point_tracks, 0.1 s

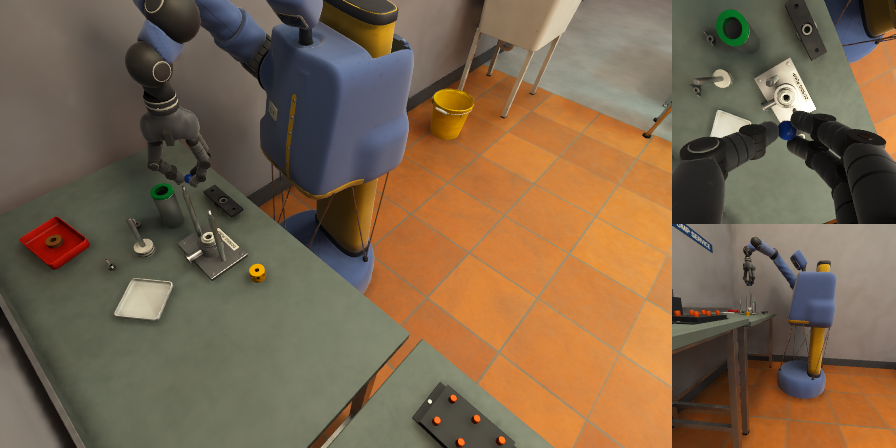R -342 -111 889, -5 65 76, 97 -14 18, 10, tips 0 -17 176, 15 16 178, -15 14 178. Base. Camera 1697, 4 -65 -76
0: (170.8, 130.8, 0.798)
1: (178.4, 175.1, 0.887)
2: (191.9, 173.5, 0.892)
3: (0.000, -0.017, 0.176)
4: (0.015, 0.016, 0.178)
5: (-0.015, 0.014, 0.178)
base: (0.000, 0.000, 0.000)

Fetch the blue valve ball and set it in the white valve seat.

0: (177.6, 153.4, 0.841)
1: (187.0, 193.4, 0.931)
2: (195.6, 192.2, 0.934)
3: (0.000, -0.010, 0.174)
4: (0.015, 0.008, 0.175)
5: (-0.015, 0.010, 0.176)
